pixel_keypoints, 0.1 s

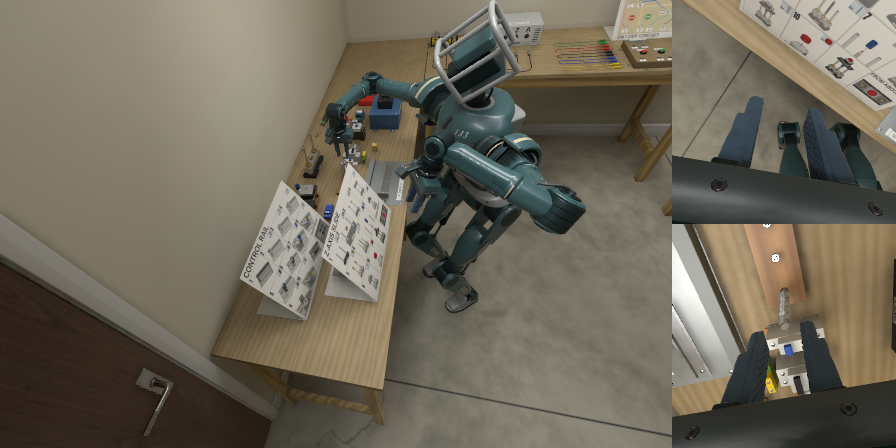R 31 -307 1468, 16 62 77, -96 -9 27, 28. L 225 -60 986, -15 66 73, -17 -75 64, 35. Base. Camera 1912, -16 -63 -76

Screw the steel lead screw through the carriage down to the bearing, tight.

R502363505511397504501397505 L589421500 B500500500
